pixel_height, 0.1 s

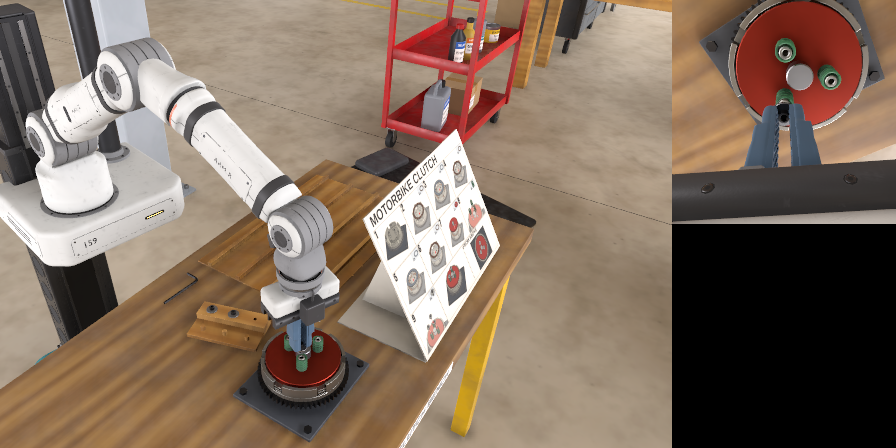R -38 672 636, -1 100 1, 84 0 55, 9. Base. Camera 803, 2 57 82, 100 -3 0

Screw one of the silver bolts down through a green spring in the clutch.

R301343124499497499491
